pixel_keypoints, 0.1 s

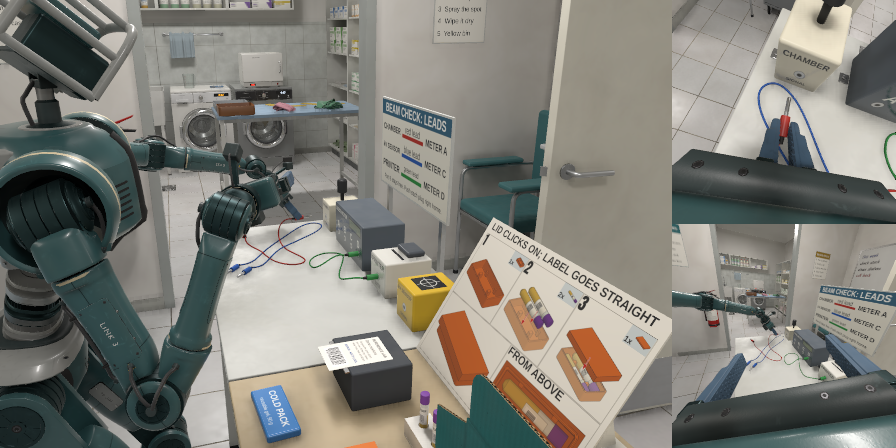R -142 -67 1010, 9 -27 96, 94 -29 -17, 110. L -125 -30 1740, 56 67 48, 40 28 -87, 12. Base. Camera 611, -1 -94 -33

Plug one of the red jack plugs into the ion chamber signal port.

R406466500 L441446507466488506464485501
